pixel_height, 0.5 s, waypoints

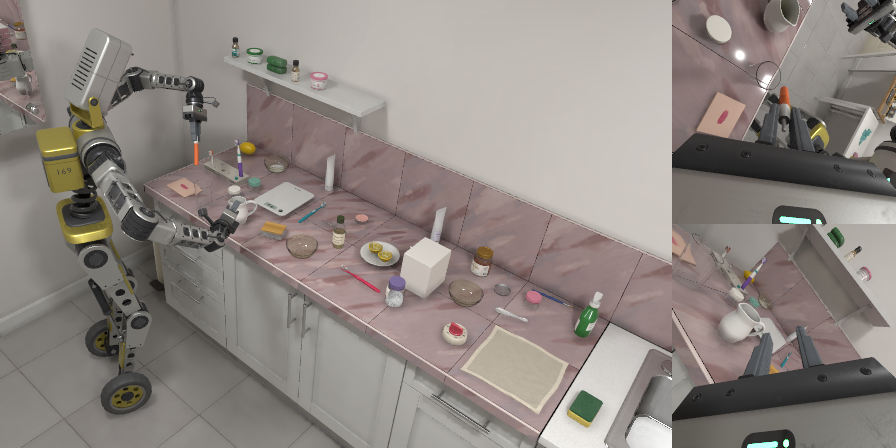R -276 1155 1716, 19 0 98, 42 -90 -8, 34. L -471 1050 2030, 9 82 -56, -31 -51 -80, 16. Base. Camera 1325, 4 57 82, 100 -8 0

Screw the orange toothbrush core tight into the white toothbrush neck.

R234207171500500500500 L215136212548456521484 B500500500
